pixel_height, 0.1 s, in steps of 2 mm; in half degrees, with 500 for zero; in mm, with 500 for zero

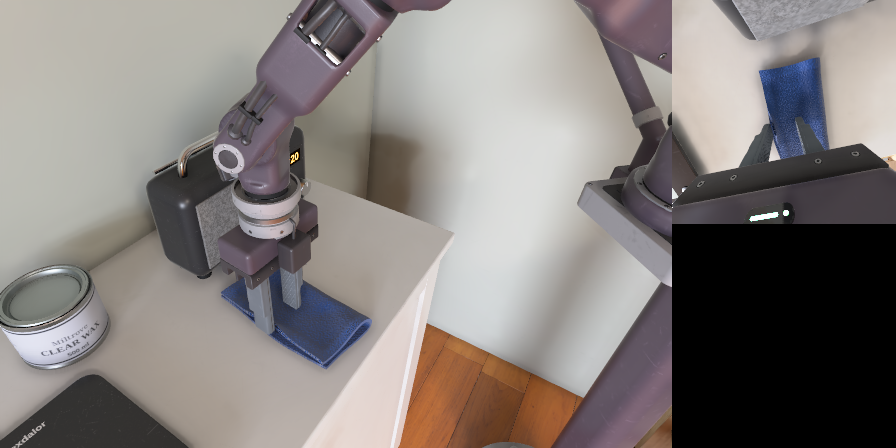R -67 431 376, 0 100 1, 60 -1 80, 40. Camera 1258, 1 61 79, 100 -2 0

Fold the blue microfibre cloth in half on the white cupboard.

R275300423
